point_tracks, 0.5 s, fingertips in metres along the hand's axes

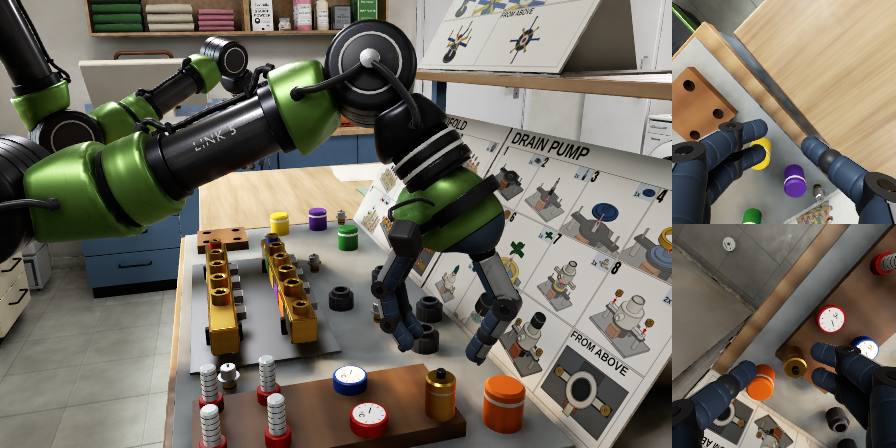R 95 101 477, 2 96 30, -86 -13 48, 44, tips 0 -31 146, 12 30 146, -12 30 146. L -185 -143 1205, 2 96 29, 52 -26 81, 28, tips 0 23 145, 12 -22 146, -12 -22 146. Base. Camera 377, -2 -95 -30
0: (446.9, 206.4, 0.441)
1: (476.5, 344.7, 0.461)
2: (407.6, 327.7, 0.492)
3 thumb: (0.000, -0.031, 0.146)
4 index: (0.012, 0.030, 0.146)
5 middle: (-0.012, 0.030, 0.146)
10: (249.4, 105.4, 1.170)
11: (259.8, 158.0, 1.224)
12: (246.1, 161.5, 1.186)
13 thumb: (0.000, 0.023, 0.145)
14 index: (0.012, -0.022, 0.146)
15 middle: (-0.012, -0.022, 0.146)
base: (0.000, 0.000, 0.000)

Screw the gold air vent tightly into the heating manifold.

0: (448.0, 210.9, 0.480)
1: (476.5, 337.9, 0.501)
2: (412.2, 323.4, 0.531)
3 thumb: (0.000, -0.031, 0.145)
10: (249.4, 105.6, 1.170)
11: (259.9, 158.1, 1.225)
12: (246.1, 161.6, 1.186)
14 index: (0.012, -0.022, 0.147)
15 middle: (-0.012, -0.022, 0.147)
